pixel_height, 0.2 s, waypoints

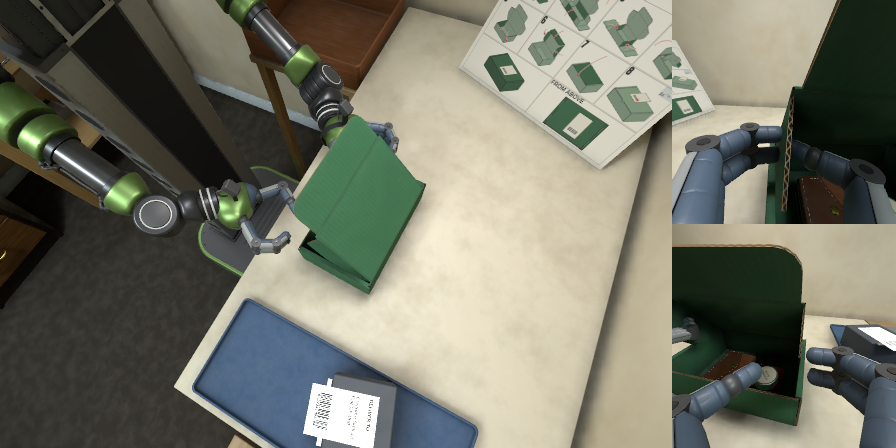R -122 566 223, 93 20 -32, -30 -12 -95, 42, tips 0 -30 129, 12 29 131, -12 30 130. L 61 575 359, 82 5 -58, -58 0 -82, 0, tips 0 7 126, 12 -9 130, -12 -9 130. Base. Camera 706, -8 93 37, 100 9 0

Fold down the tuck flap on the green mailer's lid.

R281196181469473521501t500500500i500499500m500500500 L391160130500500500501t500496497i500506498m500508495 B500500500
